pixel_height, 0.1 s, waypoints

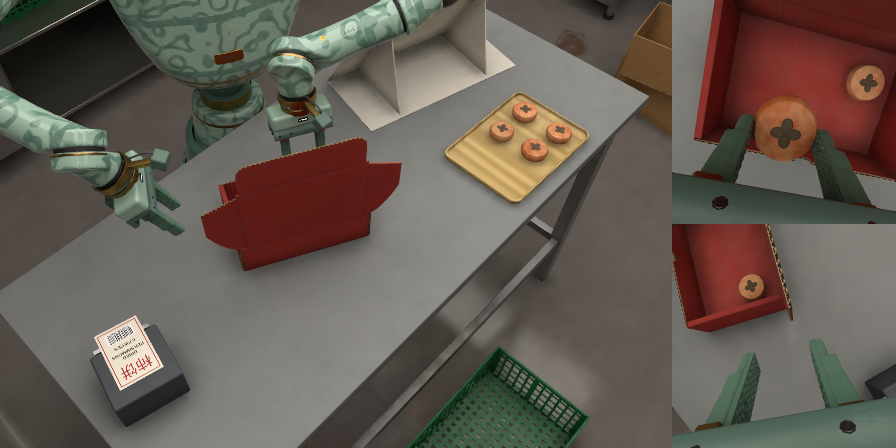R -273 908 677, 46 88 10, 26 -2 -97, 45. L -62 976 862, 7 98 -18, -94 0 -34, 52. Base. Camera 1113, 0 81 59, 100 0 0

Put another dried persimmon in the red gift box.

R173214205500501501500 L262174126500498501495 B500500500
